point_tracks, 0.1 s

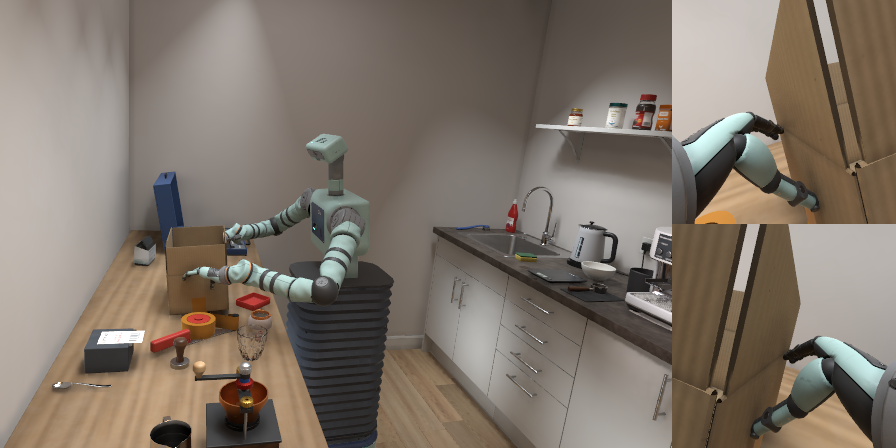R -555 131 1975, -27 80 -54, -83 -48 -29, 81, tips 11 -12 102, 17 85 106, 4 90 105. L -480 203 1689, -58 52 62, 81 44 39, 81, tips 13 11 102, 18 -89 104, 3 -90 105. Base. Camera 733, 9 -97 -21
0: (211.2, 231.5, 2.040)
1: (210.5, 260.7, 1.990)
2: (188.1, 249.4, 1.960)
3: (0.011, -0.012, 0.102)
4: (0.017, 0.085, 0.106)
5: (0.004, 0.090, 0.105)
10: (212.5, 264.9, 1.615)
11: (211.0, 286.7, 1.709)
12: (184.6, 275.3, 1.670)
13: (0.013, 0.011, 0.102)
14: (0.018, -0.089, 0.104)
15: (0.003, -0.090, 0.105)
base: (0.000, 0.000, 0.000)

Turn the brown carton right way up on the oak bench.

0: (212.6, 234.8, 2.046)
1: (209.7, 263.5, 1.993)
2: (189.6, 252.1, 1.965)
3: (0.018, -0.003, 0.105)
4: (0.021, 0.078, 0.107)
10: (214.6, 269.4, 1.619)
11: (211.1, 290.7, 1.711)
12: (185.6, 278.0, 1.671)
13: (0.017, 0.010, 0.102)
14: (0.023, -0.090, 0.104)
15: (0.003, -0.089, 0.105)
